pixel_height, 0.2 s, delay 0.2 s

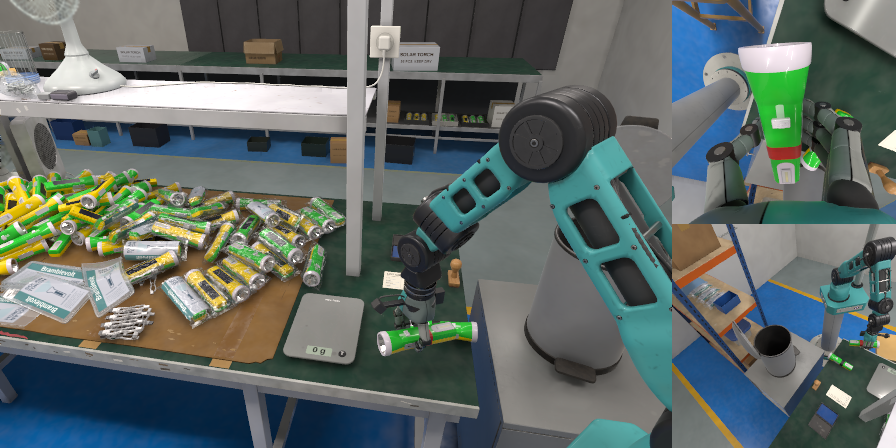R 154 645 605, 0 100 1, -29 -1 96, 32, tips 0 -25 121, 19 22 123, 0 22 123, -19 21 123. Camera 921, 0 52 85, 100 1 0

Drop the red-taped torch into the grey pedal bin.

R415331287500501500485t500517495i500492497m500492497r500492497
